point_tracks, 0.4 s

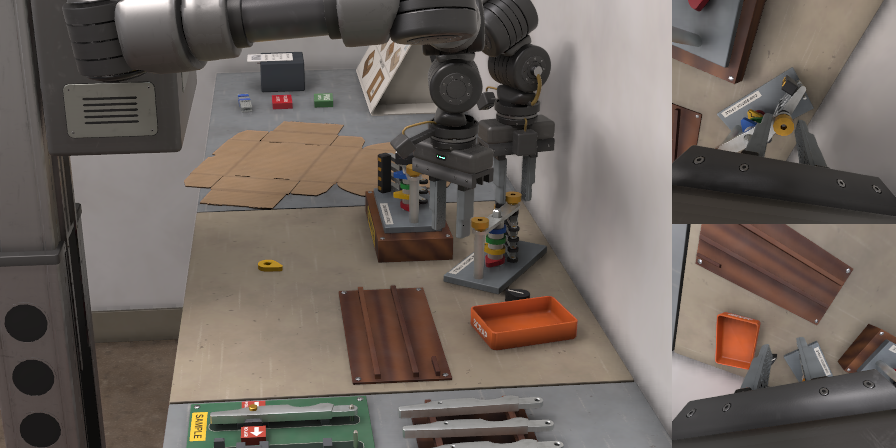R 164 1 1599, 1 93 37, -69 -26 68, 36. L 282 -48 1781, 2 93 37, 97 -11 23, 33. Base. Camera 730, -2 -93 -37
0: (452.0, 143.1, 1.554)
1: (464.8, 228.6, 1.580)
2: (435.3, 218.4, 1.618)
10: (515.7, 119.9, 1.736)
11: (527.9, 190.9, 1.787)
12: (496.7, 194.3, 1.775)
base: (0.000, 0.000, 0.000)

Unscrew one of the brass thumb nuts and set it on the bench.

0: (451.9, 143.0, 1.554)
1: (464.7, 228.5, 1.580)
2: (435.2, 218.3, 1.618)
10: (515.5, 119.9, 1.736)
11: (528.0, 195.3, 1.768)
12: (496.5, 189.9, 1.793)
